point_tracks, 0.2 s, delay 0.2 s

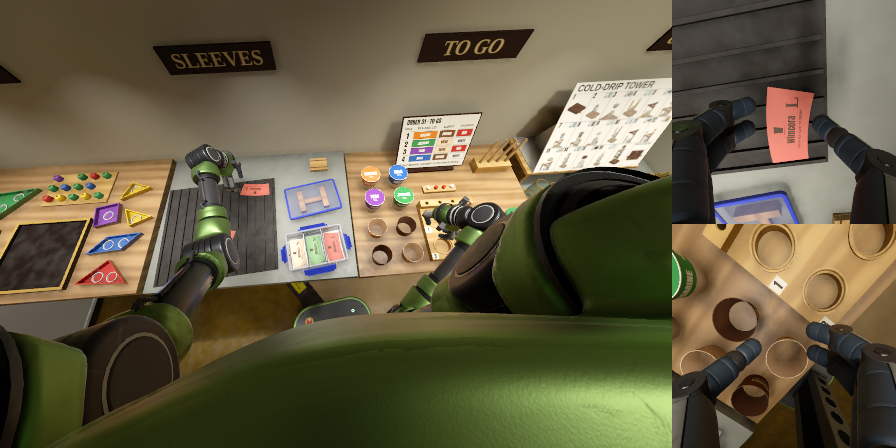R 345 12 777, 12 27 96, 75 61 -27, 40, tips 0 -29 145, 12 28 146, -12 28 147. L -409 -175 944, 0 41 91, 10 -91 41, 51, tips 0 35 146, 12 -33 147, -12 -33 147. Base. Camera 866, 0 -41 -91
0: (447.7, 216.2, 0.663)
1: (427.9, 221.3, 0.785)
2: (443.0, 232.0, 0.769)
3: (0.000, -0.029, 0.145)
4: (0.012, 0.028, 0.146)
5: (-0.012, 0.028, 0.147)
10: (224.2, 162.3, 0.835)
11: (239.4, 174.2, 0.959)
12: (234.7, 188.3, 0.930)
13: (0.000, 0.035, 0.146)
14: (0.012, -0.033, 0.147)
15: (-0.012, -0.033, 0.147)
base: (0.000, 0.000, 0.000)

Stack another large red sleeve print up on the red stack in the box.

0: (447.1, 215.3, 0.665)
1: (427.5, 220.7, 0.788)
2: (442.6, 231.3, 0.771)
3: (0.000, -0.030, 0.145)
10: (224.4, 162.0, 0.838)
11: (239.6, 173.9, 0.962)
12: (234.9, 188.0, 0.933)
15: (-0.012, -0.034, 0.147)
base: (-0.002, 0.001, -0.013)
